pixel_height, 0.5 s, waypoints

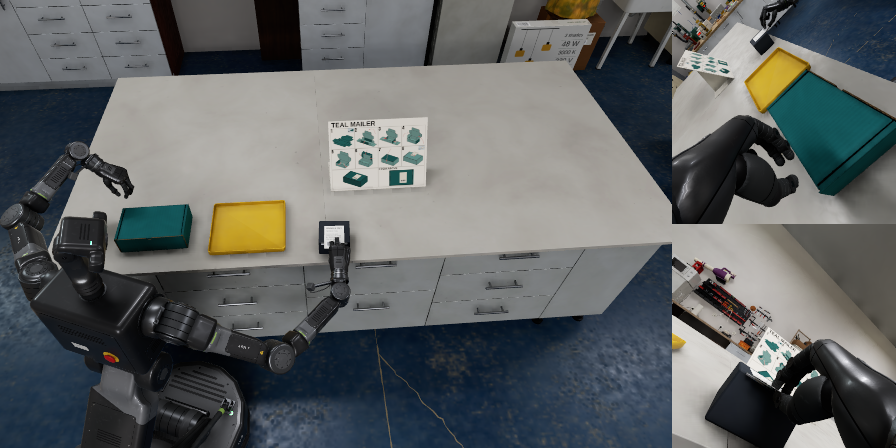R -3 1385 1070, -1 52 85, -1 -85 52, 0, tips 15 41 123, 23 54 125, 6 54 125, -10 40 57, -21 40 52. L -828 1303 1262, -1 100 0, -100 -1 8, 18, tips 15 -30 125, 24 -63 125, 6 -63 125, -10 -40 66, -22 -39 59. Base. Camera 1466, 0 76 65, 100 0 0

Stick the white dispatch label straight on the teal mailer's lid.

R334244117499500500501t501509497i499493498m500493497r500501499l500501499 L121193162500500500499t500500499i500500500m500500500r500500500l500501500 B500500500
